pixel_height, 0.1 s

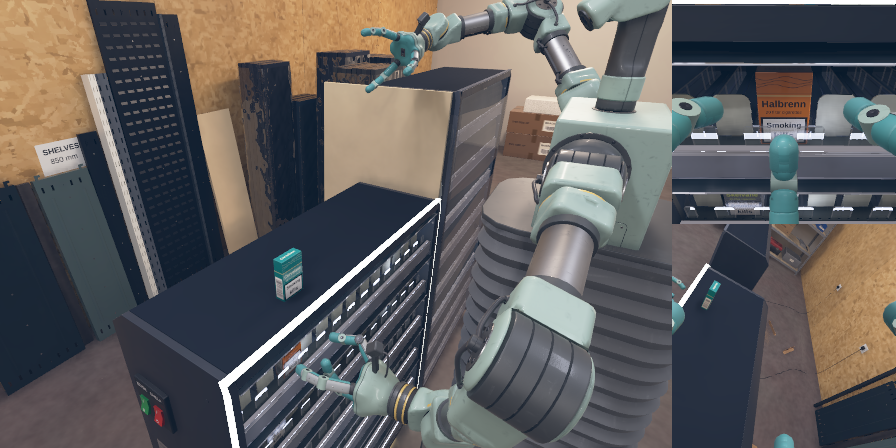R 110 89 1055, -69 29 -66, -71 -12 69, 142, tips 0 -82 147, 71 41 147, -71 41 147. L -26 561 539, -82 9 56, 45 -50 74, 63, tips 0 54 146, 48 -28 147, 8 5 130. Camera 616, 0 45 89, 100 0 0

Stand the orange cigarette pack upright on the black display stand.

R380064527500500500500 L310361049500500500499t500500500i500500500m500500500
